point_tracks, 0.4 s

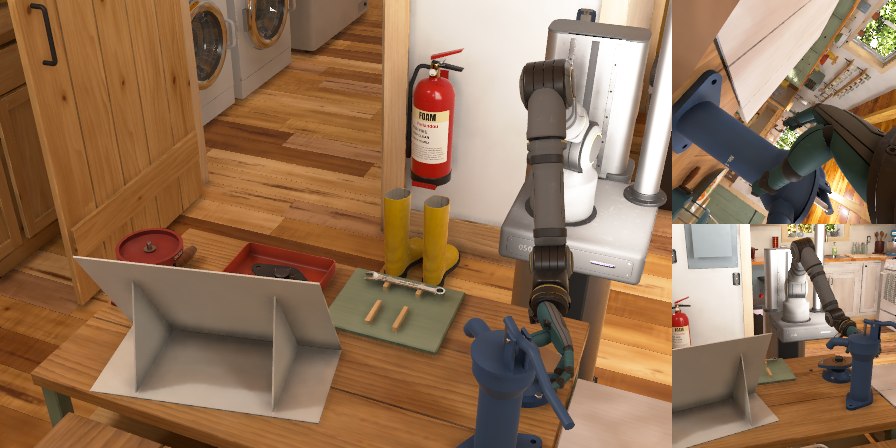R 301 229 1305, -74 58 -35, 64 42 -64, 81, tips 12 -10 103, 18 86 105, 4 90 106. Base. Camera 1035, -2 -85 -53
0: (576.4, 321.8, 1.347)
1: (503.0, 352.6, 1.337)
2: (553.7, 387.2, 1.273)
3: (0.012, -0.010, 0.103)
4: (0.018, 0.086, 0.105)
5: (0.004, 0.090, 0.106)
base: (0.000, 0.000, 0.000)

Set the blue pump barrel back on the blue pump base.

0: (566.1, 331.2, 1.339)
1: (492.2, 362.3, 1.330)
2: (542.6, 397.6, 1.265)
3: (0.012, -0.011, 0.103)
4: (0.018, 0.088, 0.105)
